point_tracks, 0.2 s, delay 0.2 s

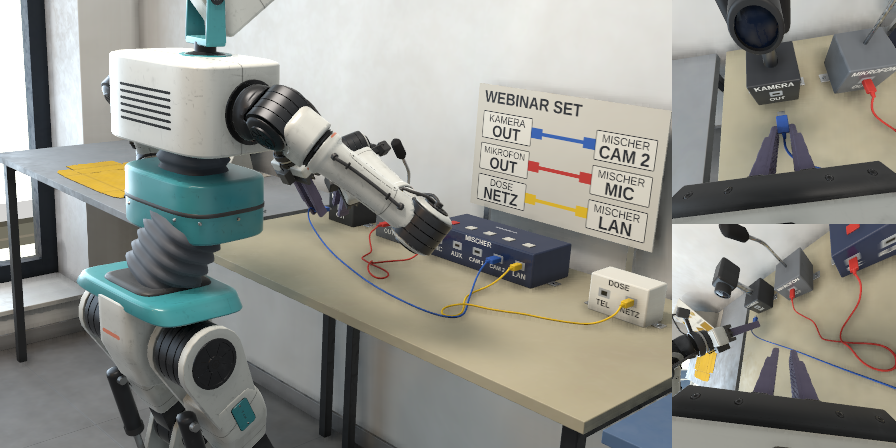R 11 -41 2003, -8 42 90, 38 85 -36, 20. L -47 -37 2281, 38 73 56, 65 22 -73, 20. Base. Camera 641, 4 -96 -27
0: (344.7, 180.3, 1.894)
1: (336.5, 197.6, 2.010)
2: (343.1, 212.3, 1.995)
10: (298.0, 173.4, 2.214)
11: (321.8, 210.4, 2.267)
12: (312.0, 207.2, 2.296)
base: (0.000, 0.000, 0.000)

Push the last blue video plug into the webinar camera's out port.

0: (344.7, 180.4, 1.894)
1: (336.5, 197.6, 2.010)
2: (343.1, 212.3, 1.995)
10: (304.2, 174.3, 2.232)
11: (325.1, 209.8, 2.294)
12: (320.2, 208.1, 2.308)
base: (0.000, 0.000, 0.001)
